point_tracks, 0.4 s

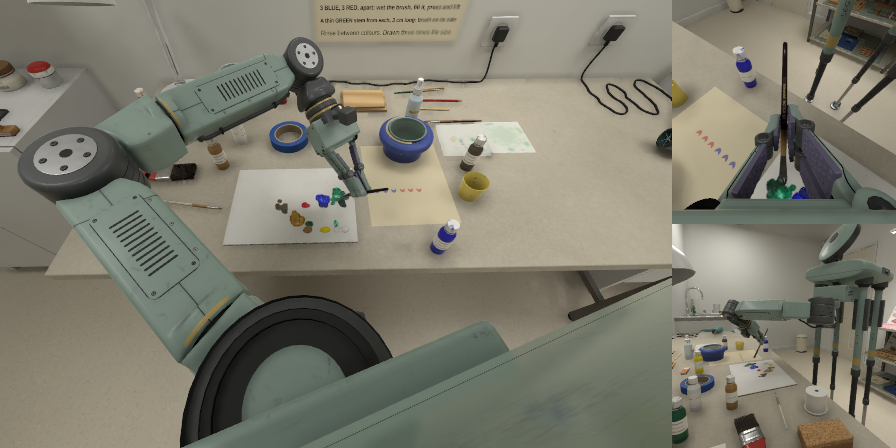R 49 -76 540, 47 85 23, -79 52 -34, 8. Base. Head -20 57. Camera 534, 0 -54 -84
0: (331.4, 130.5, 0.512)
1: (364.3, 182.5, 0.544)
2: (354.0, 189.0, 0.535)
base: (0.000, 0.000, 0.000)
head: (-0.351, 0.998)

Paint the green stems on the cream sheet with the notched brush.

0: (331.0, 137.6, 0.525)
1: (361.4, 189.3, 0.555)
2: (354.0, 193.8, 0.549)
